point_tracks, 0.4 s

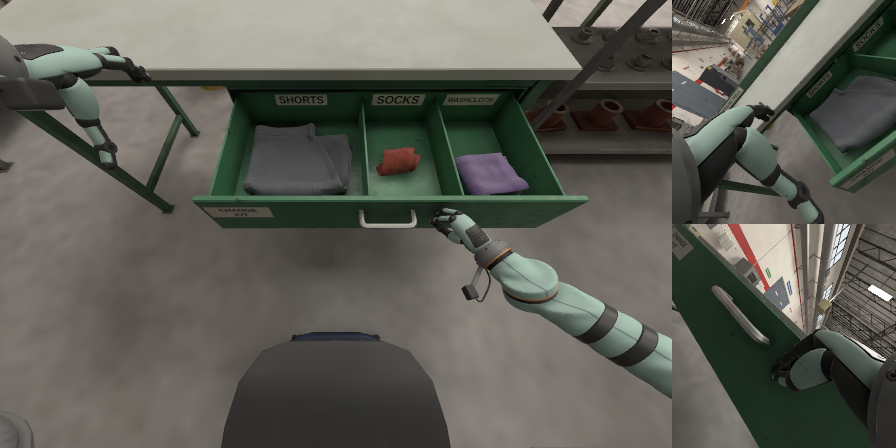R 233 -4 525, -32 -18 93, -38 -88 -30, 0, tips 12 35 104, 19 42 105, 3 41 104. L -267 -133 296, 0 34 94, 2 94 -34, 81, tips 13 31 89, 18 -110 90, 3 -110 91. Base. Head 0 45. Camera 548, 0 -42 -91
0: (482.1, 232.5, 0.413)
1: (435.3, 225.0, 0.528)
2: (433.2, 217.5, 0.522)
3: (0.012, 0.035, 0.104)
4: (0.019, 0.042, 0.105)
5: (0.003, 0.041, 0.104)
10: (8.9, 11.0, 0.183)
11: (121.9, 154.4, 0.279)
12: (143.4, 94.0, 0.313)
13: (0.013, 0.031, 0.089)
14: (0.018, -0.110, 0.090)
15: (0.003, -0.110, 0.091)
base: (0.000, 0.000, 0.000)
head: (-0.001, 0.785)

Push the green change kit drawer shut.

0: (478.4, 226.2, 0.419)
1: (433.8, 219.1, 0.534)
2: (431.9, 211.6, 0.528)
3: (0.013, 0.037, 0.103)
4: (0.017, 0.040, 0.104)
10: (8.2, 10.9, 0.183)
11: (121.6, 154.5, 0.279)
12: (143.2, 94.1, 0.313)
13: (0.012, 0.032, 0.089)
15: (0.004, -0.110, 0.091)
